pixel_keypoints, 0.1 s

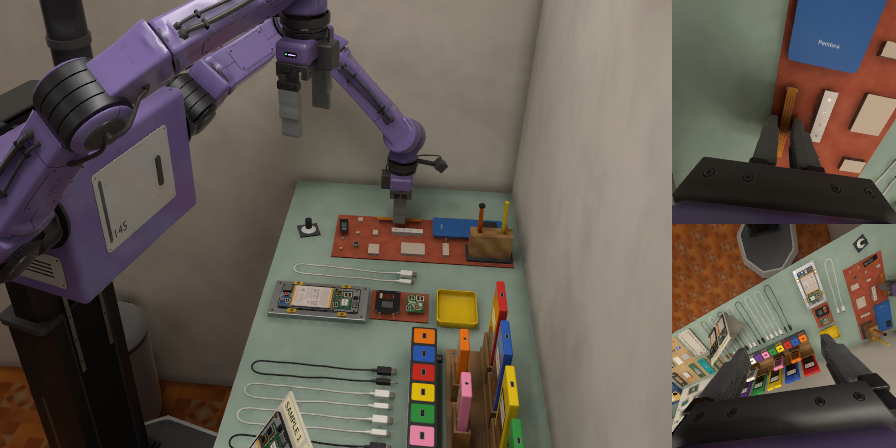R -43 -164 1064, 0 83 56, 39 -52 76, 94. L 149 -21 1686, 0 83 56, -10 56 -82, 19. Base. Camera 955, 0 -83 -56

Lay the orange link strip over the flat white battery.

R469216500 L565420500562493500562480500 B500500500
